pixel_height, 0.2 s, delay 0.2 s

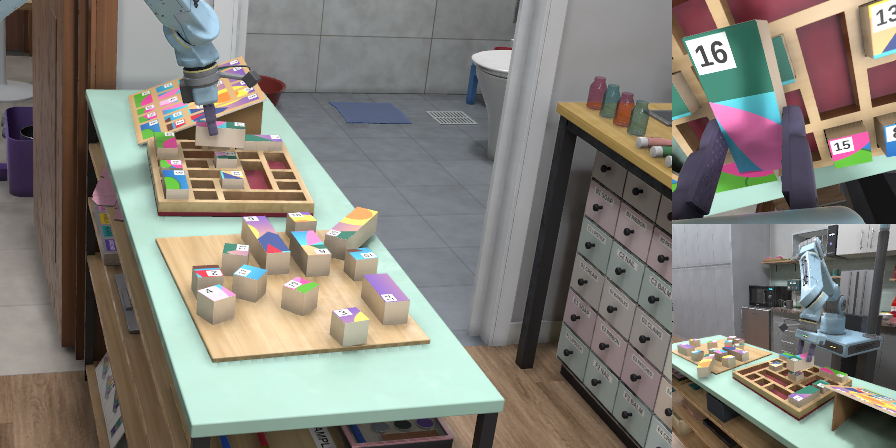R -165 658 1983, 25 97 2, 10 0 -99, 38. Base. Camera 763, 4 39 92, 100 -10 0

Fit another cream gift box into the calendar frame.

R202130082500488501494 B500500500
